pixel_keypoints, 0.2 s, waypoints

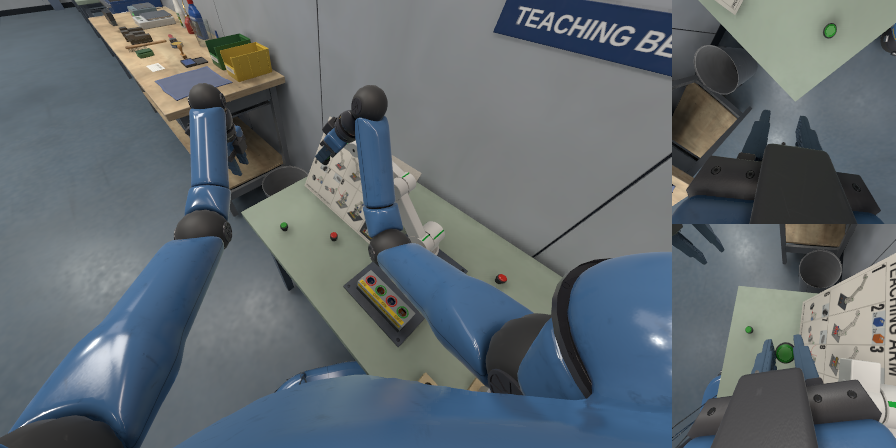R -34 -205 690, -47 20 86, 55 -70 46, 27. L -305 -184 752, -2 46 89, -26 86 -45, 38. Base. Camera 1507, 0 -60 -80

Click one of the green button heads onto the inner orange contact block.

R501388536481422538484417521 L389368500 B500500500
